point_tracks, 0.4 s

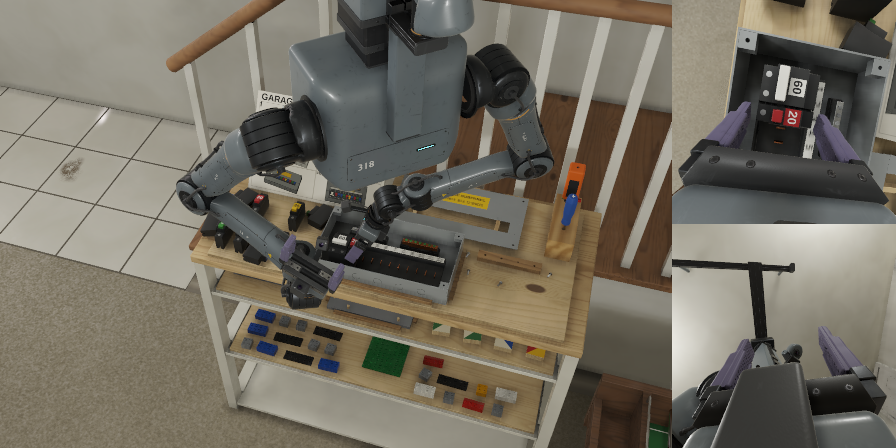R -41 62 1412, 13 -39 -91, 86 51 -10, 94. L 57 57 2082, -37 55 75, 32 -68 66, 88. Base. Camera 1625, -3 -69 -72
0: (307.0, 277.5, 1.522)
1: (286.8, 241.0, 1.418)
2: (339.3, 272.5, 1.407)
10: (373.8, 219.8, 1.992)
11: (361.7, 230.2, 2.118)
12: (349.6, 258.0, 2.047)
base: (0.000, 0.000, 0.000)

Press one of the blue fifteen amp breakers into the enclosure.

0: (307.0, 277.6, 1.522)
1: (286.9, 241.0, 1.418)
2: (339.3, 272.6, 1.407)
10: (374.4, 203.1, 1.949)
11: (361.7, 214.4, 2.074)
12: (349.4, 242.4, 2.004)
